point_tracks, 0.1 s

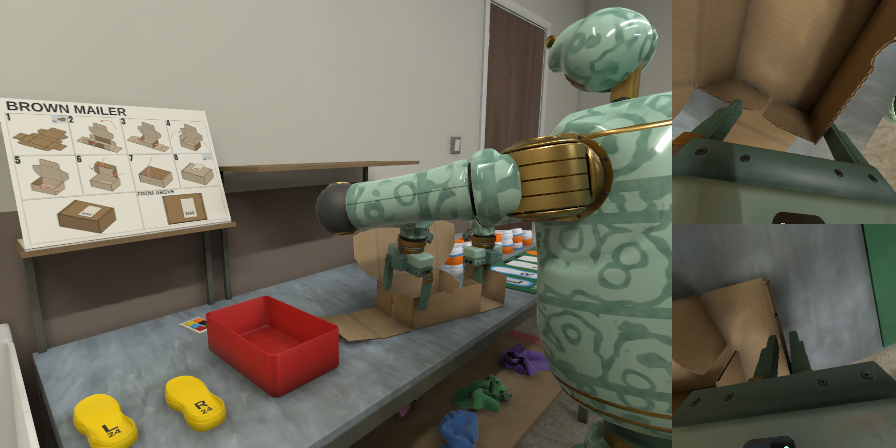R 430 183 1157, 3 99 17, 89 -10 44, 17. L 172 176 983, -7 95 31, 59 29 -75, 110. Base. Camera 422, -2 -99 -17
0: (482.1, 245.2, 1.137)
1: (476.1, 285.9, 1.149)
2: (485.1, 283.8, 1.165)
10: (409.7, 248.6, 0.946)
11: (423.2, 304.6, 0.934)
12: (385.6, 282.6, 1.031)
base: (0.000, 0.000, 0.000)

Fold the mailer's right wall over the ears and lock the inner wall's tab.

0: (481.7, 245.3, 1.137)
1: (476.1, 286.0, 1.150)
2: (484.4, 284.0, 1.165)
10: (408.6, 251.0, 0.948)
11: (423.3, 306.8, 0.933)
12: (385.5, 286.0, 1.032)
